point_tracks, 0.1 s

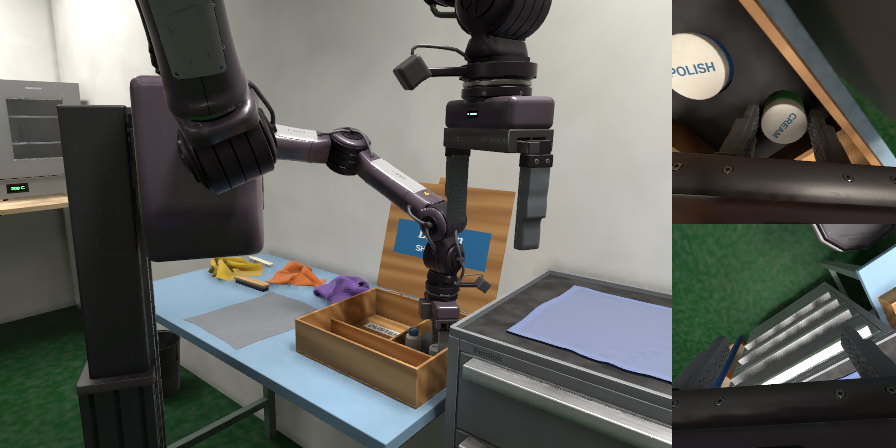R 153 -1 482, 0 98 21, -29 -20 94, 110. L 220 269 1014, 0 98 21, 2 21 -98, 48. Base. Camera 523, 0 -98 -21
0: (494.6, 98.6, 0.456)
1: (529.6, 236.3, 0.421)
2: (453.0, 210.1, 0.542)
10: (440.9, 296.1, 0.989)
11: (442.4, 357.3, 0.981)
12: (434.8, 342.3, 1.048)
base: (0.000, 0.000, 0.000)

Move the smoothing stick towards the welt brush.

0: (494.3, 98.6, 0.456)
1: (529.6, 236.2, 0.421)
2: (452.9, 210.2, 0.542)
10: (440.3, 295.9, 0.990)
11: (441.8, 357.1, 0.981)
12: (434.3, 342.1, 1.048)
